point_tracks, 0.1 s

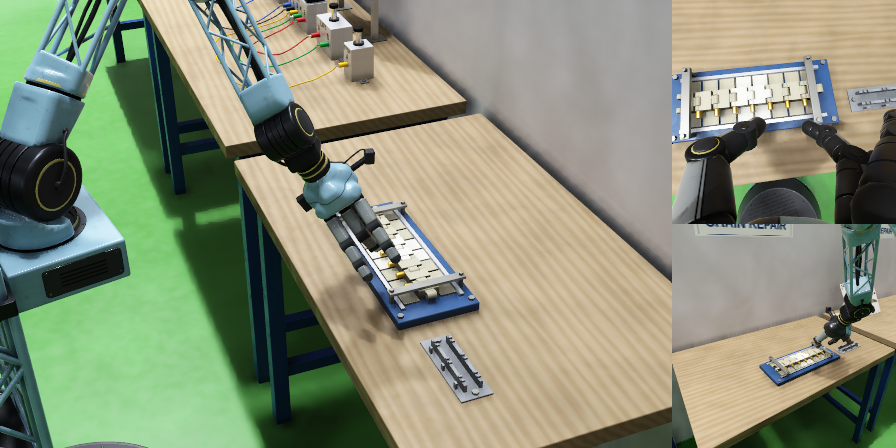R 63 16 1798, 55 63 55, 19 54 -82, 48, tips 0 -36 176, 30 125 157, 0 35 178, -30 124 157. Base. Camera 1138, -2 -84 -55
0: (333.5, 190.2, 1.733)
1: (364.4, 221.7, 1.826)
2: (372.1, 241.3, 1.770)
3: (0.000, -0.036, 0.176)
4: (0.030, 0.125, 0.157)
5: (0.000, 0.035, 0.178)
6: (-0.030, 0.124, 0.157)
base: (0.000, 0.000, 0.000)

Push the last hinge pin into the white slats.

0: (329.0, 180.6, 1.720)
1: (362.2, 211.1, 1.813)
2: (370.1, 231.1, 1.756)
3: (0.000, -0.037, 0.176)
5: (0.000, 0.036, 0.178)
